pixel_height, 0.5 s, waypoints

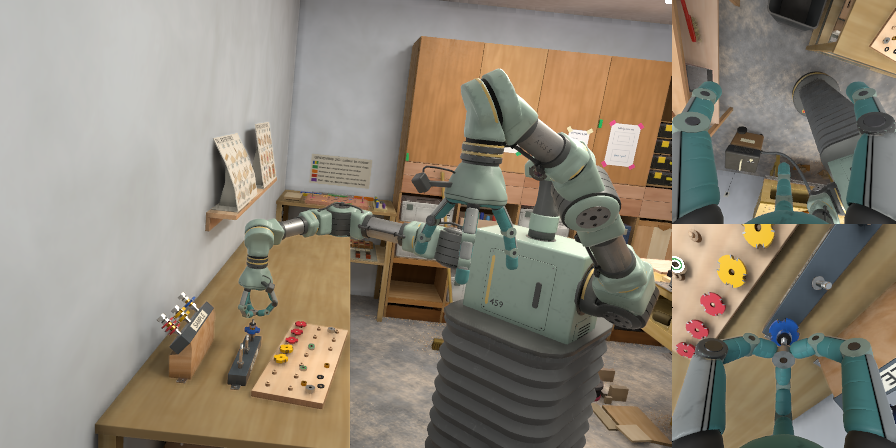R -175 603 1401, 0 100 0, -100 0 -6, 18, tips 0 -17 132, 14 8 131, -15 8 132. L 220 207 769, 0 100 0, -70 0 72, 142, tips 0 82 147, 71 -41 147, -71 -41 147. Base. Camera 711, 2 22 98, 99 -10 0

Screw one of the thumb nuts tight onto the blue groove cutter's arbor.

R253319095500500500486t500506497i491495495m511494493 L464259503500500500500 B500500500
